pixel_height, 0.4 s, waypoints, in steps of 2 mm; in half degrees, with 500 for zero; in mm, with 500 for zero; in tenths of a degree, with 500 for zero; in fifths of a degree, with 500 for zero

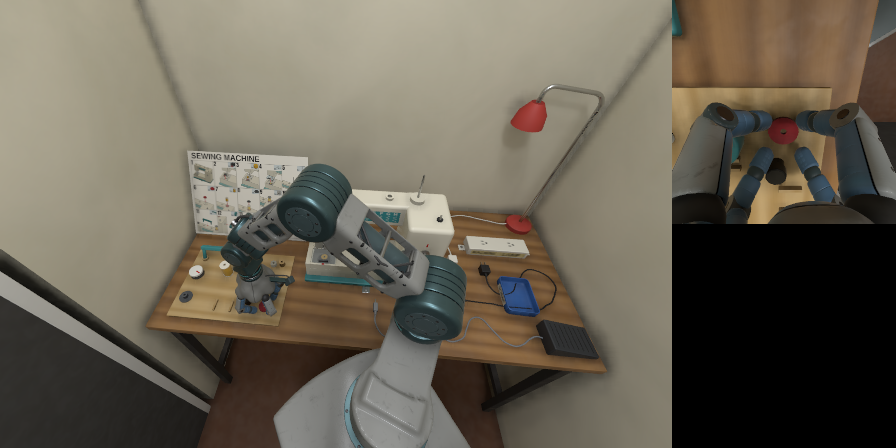R -216 778 400, 0 100 0, -77 0 -64, 44, tips 0 -32 157, 32 0 157, 0 31 157, -31 0 157. Base. Head -26 47. Camera 1532, 0 74 68, 100 0 0

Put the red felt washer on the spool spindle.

R263303372500500500491t500504500i495500500m500495500r504500500 B500500500
